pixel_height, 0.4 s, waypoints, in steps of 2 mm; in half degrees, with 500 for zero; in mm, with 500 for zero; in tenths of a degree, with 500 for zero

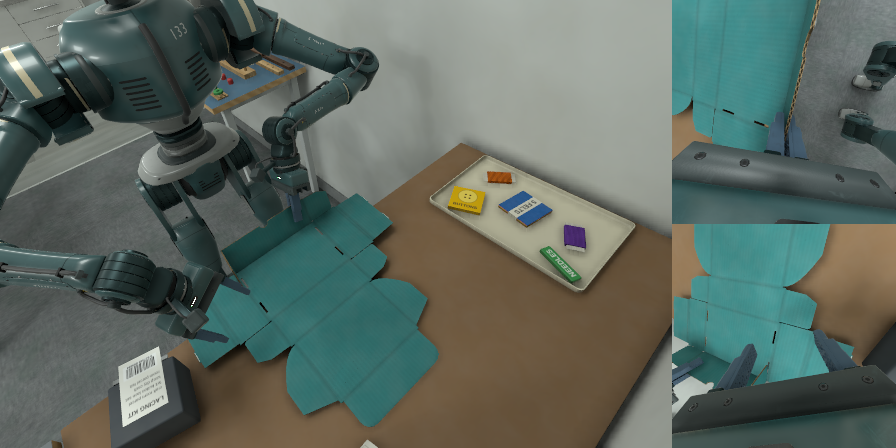R -255 554 293, 37 91 18, -40 33 -86, 80. L -165 601 576, 3 92 -38, -62 32 72, 3. Base. Camera 1459, -8 74 66, 99 11 0

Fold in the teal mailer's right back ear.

R243341425534539498500 L294210439500500500497 B500500500
